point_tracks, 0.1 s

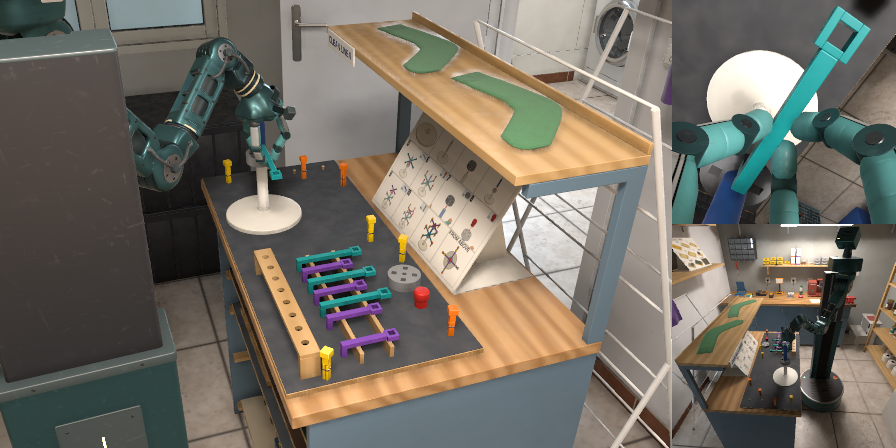R -153 -147 1491, 6 85 52, -94 22 -25, 13, tips 0 -17 153, 12 7 152, -11 7 152. Base. Camera 834, 1 -86 -51
0: (257.7, 102.8, 1.429)
1: (271.5, 153.8, 1.496)
2: (256.7, 156.7, 1.487)
3: (0.000, -0.017, 0.153)
4: (0.012, 0.007, 0.152)
5: (-0.011, 0.007, 0.152)
base: (0.000, 0.000, 0.000)

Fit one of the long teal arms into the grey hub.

0: (257.7, 103.3, 1.430)
1: (268.8, 154.8, 1.495)
2: (259.7, 156.6, 1.490)
3: (0.000, -0.009, 0.149)
4: (0.011, 0.002, 0.150)
5: (-0.009, 0.002, 0.150)
